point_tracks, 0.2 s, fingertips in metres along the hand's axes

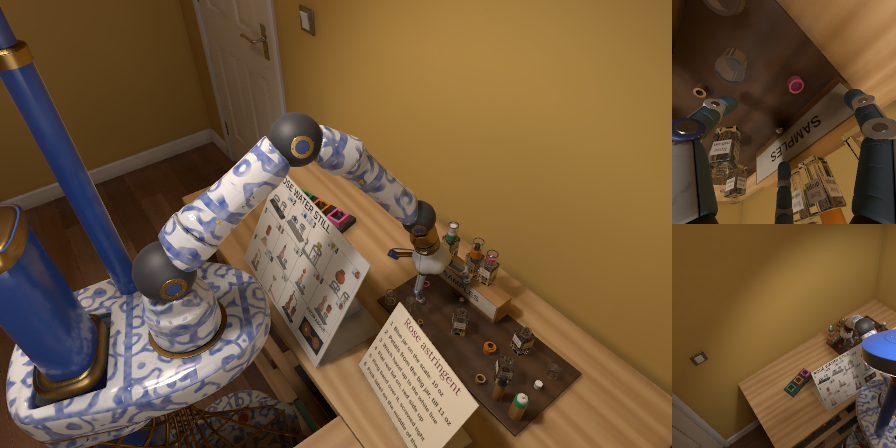R 258 143 1167, 33 62 71, 66 -69 30, 123, tips 0 -66 147, 69 40 146, -54 31 146. Base. Camera 978, -4 -74 -68
0: (429.0, 252.3, 1.082)
1: (420.7, 300.9, 1.146)
2: (454.6, 259.7, 1.188)
3 thumb: (0.000, -0.066, 0.147)
4 index: (0.069, 0.040, 0.146)
5 middle: (-0.054, 0.031, 0.146)
base: (0.000, 0.000, 0.000)

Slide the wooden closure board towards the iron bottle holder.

0: (430.1, 248.7, 1.068)
1: (422.4, 296.4, 1.134)
2: (454.4, 258.0, 1.173)
3 thumb: (0.000, -0.062, 0.147)
5 middle: (-0.043, 0.024, 0.147)
